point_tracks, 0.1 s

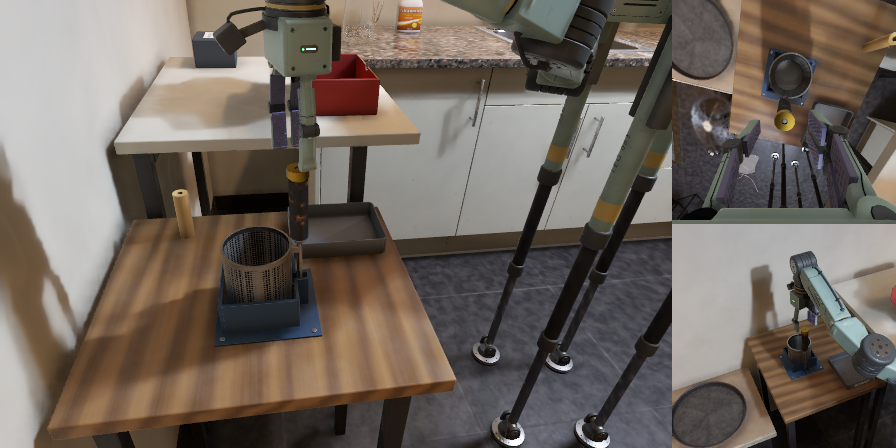R -47 -97 535, -3 83 55, -38 -52 76, 60. Base. Camera 479, 3 -83 -55
0: (294.8, 40.0, 0.469)
1: (307.4, 157.4, 0.505)
2: (286.7, 132.3, 0.565)
base: (0.000, 0.000, 0.000)

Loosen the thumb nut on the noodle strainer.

0: (295.8, 46.8, 0.473)
1: (306.0, 159.8, 0.515)
2: (289.4, 139.8, 0.563)
